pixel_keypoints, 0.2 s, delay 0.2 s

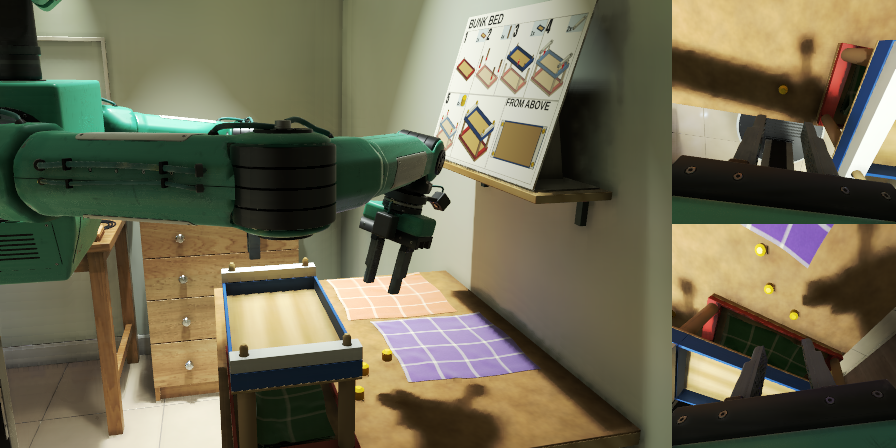R 75 92 903, -23 95 19, 75 30 -59, 40. L -161 49 1088, -1 96 27, 22 26 -94, 40. Base. Camera 518, 0 -96 -26

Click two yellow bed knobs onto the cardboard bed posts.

R562493528532584532554605522 L414462508
